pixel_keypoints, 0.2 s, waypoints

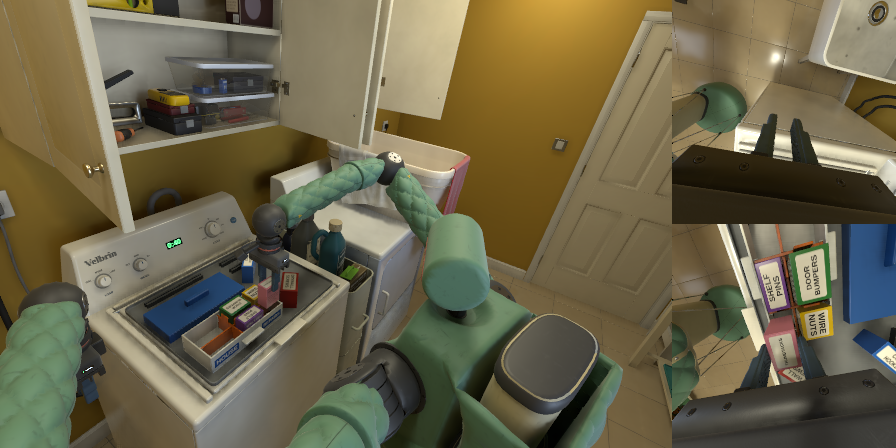R -195 172 979, -10 87 48, -83 -34 45, 37. L -477 320 648, -10 87 48, -83 -34 45, 20. Base. Camera 785, 10 -87 -48

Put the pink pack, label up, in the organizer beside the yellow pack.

R433542507439598510426588505 L235682500 B500500500
